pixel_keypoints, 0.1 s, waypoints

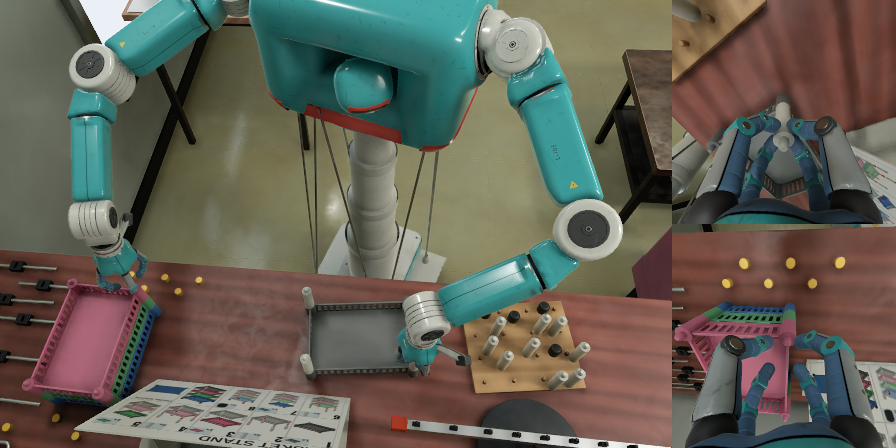R -455 121 1126, -3 60 80, 62 64 -46, 35, tips 0 -24 123, 24 0 123, 0 24 123, -24 0 123. L 166 275 1066, 5 54 84, 26 80 -53, 14, tips 0 13 121, 14 0 121, 0 -14 121, -13 0 121. Base. Camera 1168, -6 -53 -85

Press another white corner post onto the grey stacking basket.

R275538500287572499297595502t500500500i500500500m500500500r500500500 L584668511580705514577691507t500469474i460500460m500541458r540500461 B500500500
